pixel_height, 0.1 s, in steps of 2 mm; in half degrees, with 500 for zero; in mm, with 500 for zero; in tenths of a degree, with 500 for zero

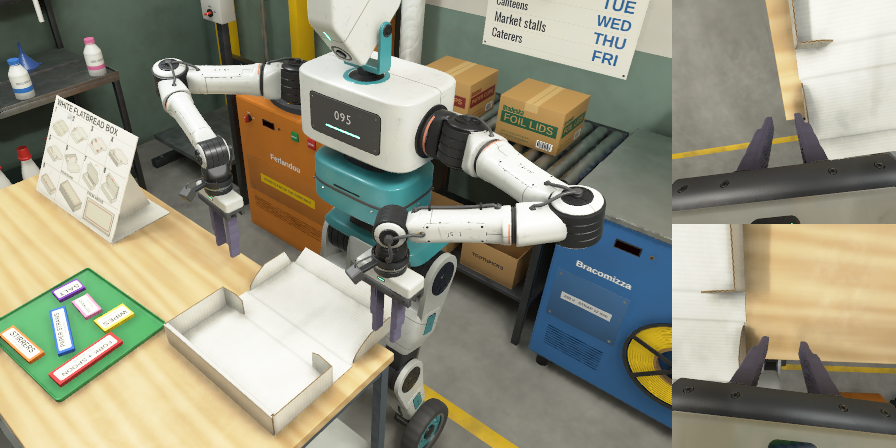R -278 875 1102, 0 100 0, -66 0 75, 50. L 88 862 809, 0 100 0, -72 0 69, 35. Base. Camera 1784, -1 59 80, 100 2 0

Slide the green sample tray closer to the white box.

R211252449500526500480 L385328461 B500500500
